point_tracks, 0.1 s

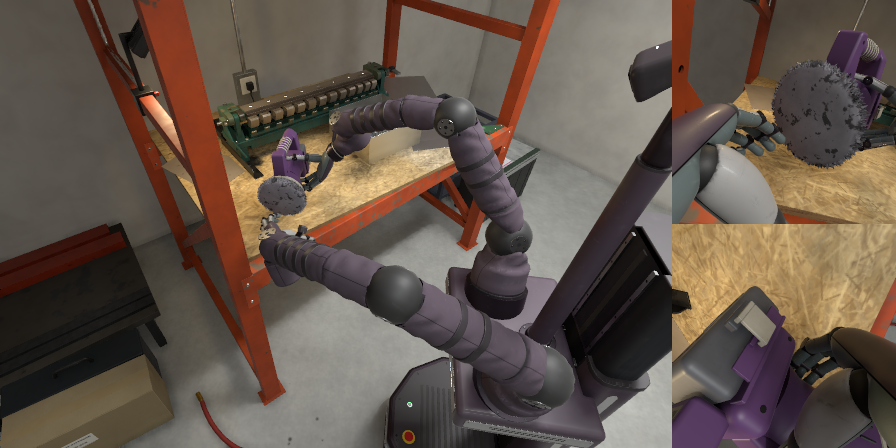R -151 -183 1270, -99 12 0, 8 69 72, 83, tips 10 -6 142, 20 90 140, 4 94 140, -12 97 136, -28 92 121. L -128 14 1153, 37 -12 92, 83 49 -27, 114, tips 15 24 137, 21 -109 141, 4 -109 140, -13 -110 136, -28 -111 118. Camera 922, -1 -73 -68
0: (325.6, 163.9, 1.270)
1: (287.4, 155.7, 1.233)
2: (292.6, 180.3, 1.307)
3: (0.010, -0.006, 0.142)
4: (0.020, 0.090, 0.140)
5: (0.004, 0.094, 0.140)
6: (-0.012, 0.097, 0.136)
7: (-0.028, 0.092, 0.121)
10: (272.4, 233.1, 1.043)
11: (310.9, 238.5, 1.135)
12: (275.7, 216.7, 1.171)
13: (0.015, 0.024, 0.137)
14: (0.021, -0.109, 0.141)
15: (0.004, -0.109, 0.140)
16: (-0.013, -0.110, 0.136)
17: (-0.028, -0.111, 0.118)

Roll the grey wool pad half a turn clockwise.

0: (325.7, 163.3, 1.269)
1: (287.8, 156.9, 1.237)
2: (292.3, 178.0, 1.300)
3: (0.008, 0.025, 0.142)
4: (0.021, 0.067, 0.137)
5: (0.004, 0.079, 0.138)
6: (-0.012, 0.089, 0.136)
7: (-0.028, 0.087, 0.121)
10: (271.8, 228.4, 1.073)
11: (309.2, 233.9, 1.166)
12: (274.9, 212.9, 1.202)
